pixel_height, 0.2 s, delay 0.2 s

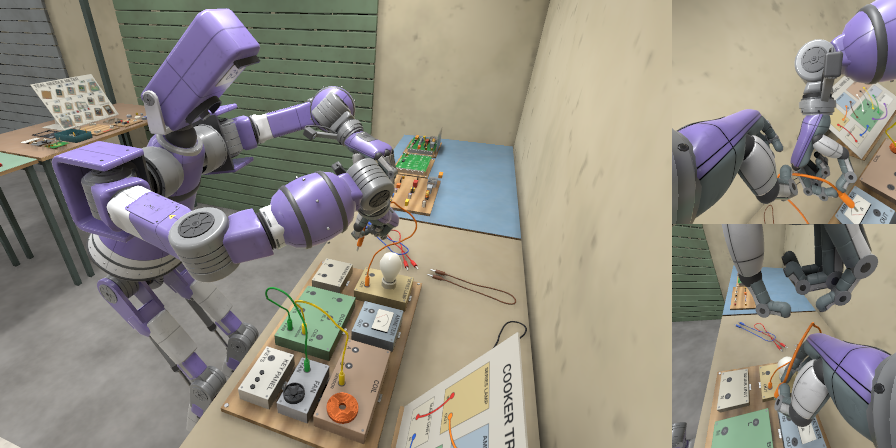R 65 461 731, -35 91 24, 78 14 61, 0, tips 17 36 107, 19 53 109, 6 45 63, -10 43 56. L 97 359 755, 25 92 -30, -66 39 64, 13, tips 18 -27 107, 17 -67 108, 7 -43 74, -10 -40 66. Base. Camera 694, 0 50 86, 100 -1 0

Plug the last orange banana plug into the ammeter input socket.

R365244213499499496500t501507497i502493496m500500500r500499500 L379170368494505494501t500500500i500500500m500500499r500500500 B500500500
